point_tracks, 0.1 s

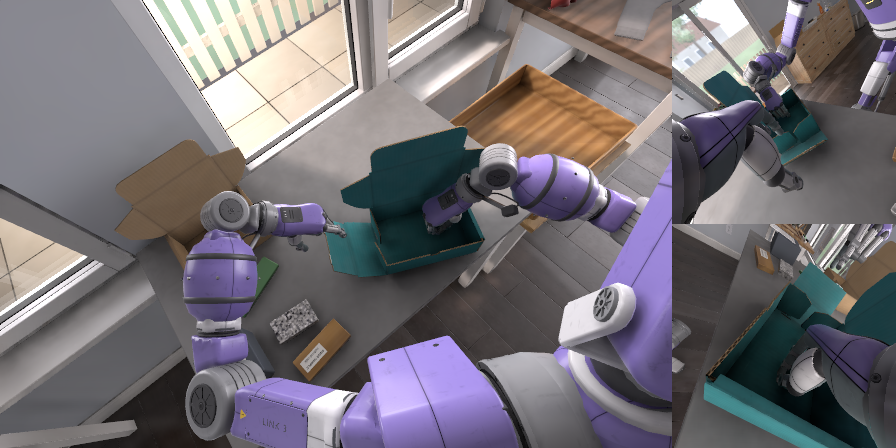R 253 14 831, 19 43 88, -96 27 7, 0, tips 15 43 122, 18 52 122, 7 45 63, -10 43 56. L -29 36 726, 32 38 87, -92 33 20, 50, tips 16 -3 125, 15 -92 126, 6 -44 74, -10 -41 66. Base. Camera 795, -14 -44 -89
0: (442.9, 205.4, 0.725)
1: (442.4, 227.4, 0.830)
2: (434.4, 229.6, 0.832)
3: (0.015, 0.043, 0.122)
4: (0.018, 0.052, 0.122)
5: (0.007, 0.045, 0.063)
6: (-0.010, 0.043, 0.056)
10: (298.1, 217.3, 0.622)
11: (306.6, 244.9, 0.733)
12: (336.5, 234.4, 0.719)
13: (0.016, -0.003, 0.125)
14: (0.015, -0.092, 0.126)
15: (0.006, -0.044, 0.074)
16: (-0.010, -0.041, 0.066)
base: (0.000, 0.000, 0.000)

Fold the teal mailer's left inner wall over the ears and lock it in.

0: (442.6, 207.7, 0.733)
1: (442.5, 229.3, 0.839)
2: (434.5, 231.5, 0.840)
3: (0.017, 0.060, 0.115)
4: (0.019, 0.038, 0.116)
10: (281.9, 224.6, 0.643)
11: (297.3, 249.0, 0.752)
12: (320.1, 240.6, 0.740)
13: (0.016, -0.014, 0.125)
14: (0.015, -0.083, 0.126)
15: (0.007, -0.044, 0.074)
